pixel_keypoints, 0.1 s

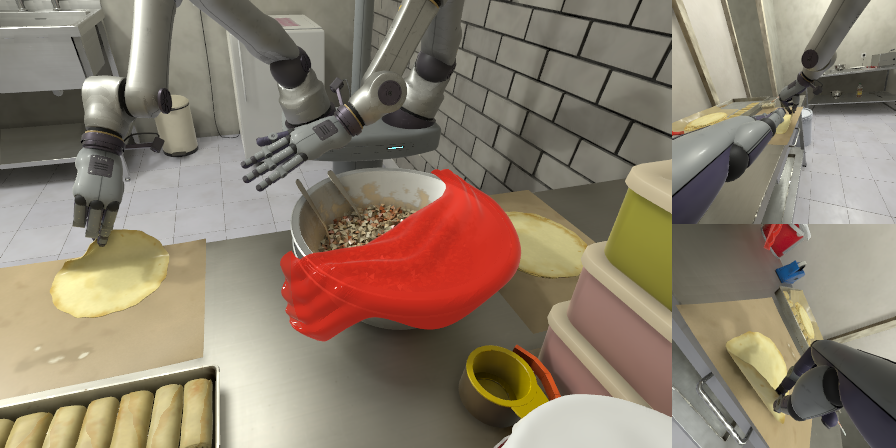R -425 23 674, -38 85 37, 40 51 -76, 0, tips 15 45 138, 23 55 138, 5 37 96, -11 28 71. L -101 -112 788, -49 56 67, 66 -27 70, 34, tips 61 -114 82, 33 -159 106, 6 -170 111, -22 -162 105. Camera 486, 2 -80 -60

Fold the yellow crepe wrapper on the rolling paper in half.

R270435464262513486262524488t505536483i497466480m500498496r500500500 L477357500460416497442423503t501500500i500500500m500500500r500500500
